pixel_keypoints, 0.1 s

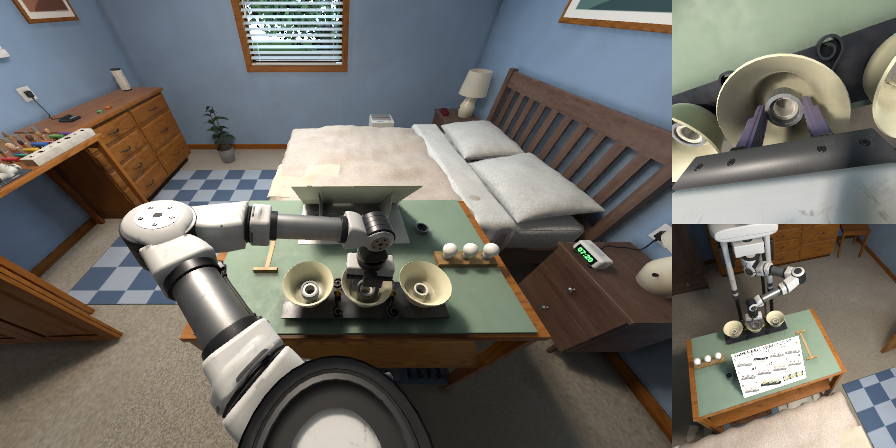R 82 174 617, 0 71 71, 100 5 -5, 48. Base. Head 0 45. Camera 658, 0 -71 -71

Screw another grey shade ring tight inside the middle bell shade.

R533554500519584515538600484 B500500500
